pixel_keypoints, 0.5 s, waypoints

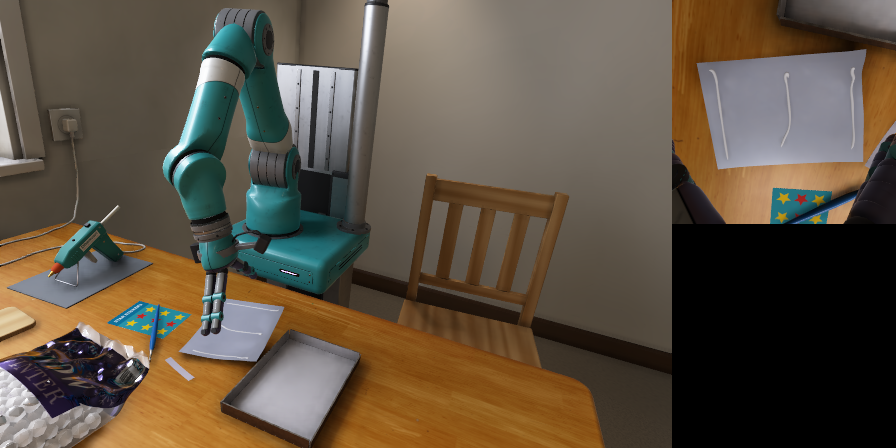R -165 136 655, 20 94 28, -16 31 -94, 106, tips 0 -89 104, 10 89 106, -10 85 109. Camera 413, 8 -93 -35

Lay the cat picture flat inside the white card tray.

R383555515416624512388686513t500500500i500501500m500503497
